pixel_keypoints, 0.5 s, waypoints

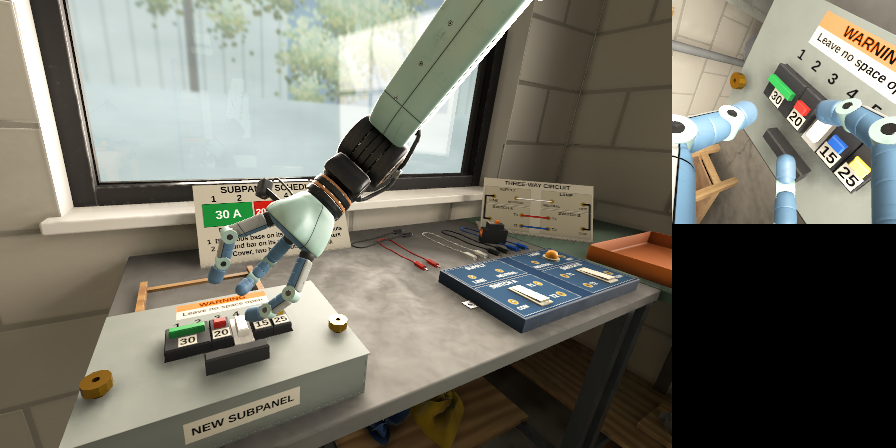R -123 82 388, -69 72 -12, 57 63 52, 54, tips 0 -32 146, 30 20 147, -32 20 148. Base. Camera 330, 5 -95 -30

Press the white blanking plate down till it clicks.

R468493501388579521416608484t500529501i492495505m510492505 B500500500
